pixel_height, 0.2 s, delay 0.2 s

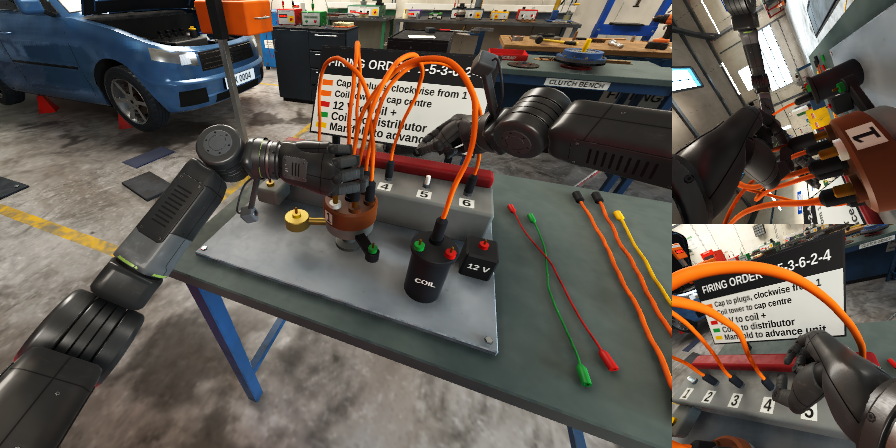R 174 252 552, -70 62 37, 47 1 88, 8, tips 17 30 106, 18 64 108, 6 43 74, -10 40 66, -21 39 59. L 45 240 420, 83 20 52, -55 14 83, 0, tips 18 -36 106, 20 -54 108, 7 -46 62, -10 -43 56, -22 -42 50. Base. Head 0 30. Camera 447, 0 64 77, 100 0 0

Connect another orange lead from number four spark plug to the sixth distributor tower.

R418145194500500500500t500499500i499500501m500500500r500500500l500500500 L361174204500500500501t501486492i502514491m500500500r500500500l501500500 B500500500 E499501
